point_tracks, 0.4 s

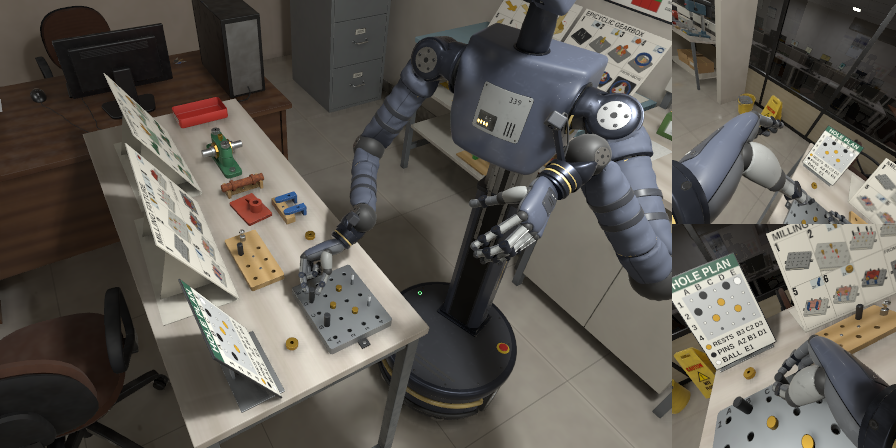R -59 160 1187, -11 97 -20, -99 -10 7, 4, tips 15 33 124, 16 59 125, 7 45 63, -10 42 56, -22 41 51. L 244 0 833, -83 31 46, 16 -66 74, 96, tips 15 12 123, 21 -106 124, 4 -106 125, -13 -107 122, -28 -104 102. Camera 995, 3 -73 -68
0: (316.8, 240.2, 1.211)
1: (315.8, 288.5, 1.186)
2: (306.1, 287.4, 1.188)
3: (0.015, 0.033, 0.124)
4: (0.016, 0.059, 0.125)
5: (0.007, 0.045, 0.063)
6: (-0.010, 0.042, 0.056)
7: (-0.022, 0.041, 0.051)
10: (548.3, 200.3, 0.778)
11: (474.6, 202.2, 0.876)
12: (478.3, 246.4, 0.790)
13: (0.015, 0.012, 0.123)
14: (0.021, -0.106, 0.124)
15: (0.004, -0.106, 0.125)
16: (-0.013, -0.107, 0.122)
17: (-0.028, -0.104, 0.102)

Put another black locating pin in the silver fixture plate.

0: (316.8, 242.0, 1.215)
1: (314.9, 290.1, 1.191)
2: (306.9, 289.2, 1.192)
3: (0.017, 0.045, 0.121)
4: (0.018, 0.048, 0.122)
7: (-0.021, 0.041, 0.051)
10: (548.4, 200.2, 0.778)
11: (474.8, 202.2, 0.876)
12: (478.4, 246.3, 0.790)
